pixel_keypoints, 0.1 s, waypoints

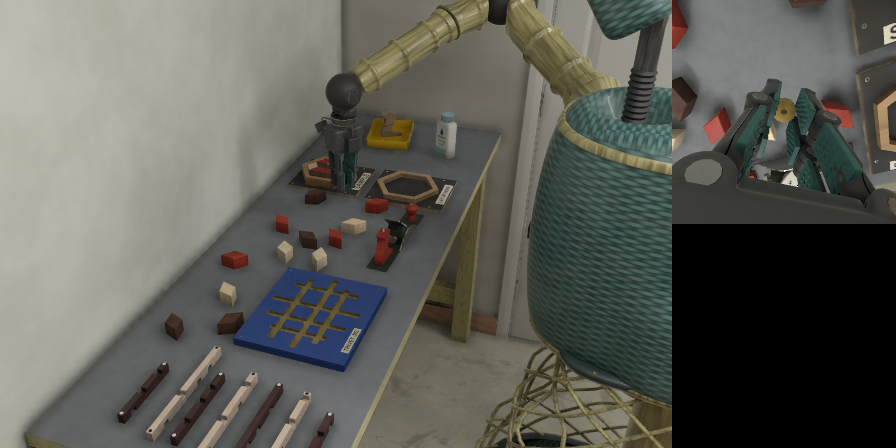R 17 -112 1863, -1 86 51, 84 -27 47, 18. Base. Camera 957, -1 -86 -51

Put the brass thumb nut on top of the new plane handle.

R508358479506428481512424478 B500500500
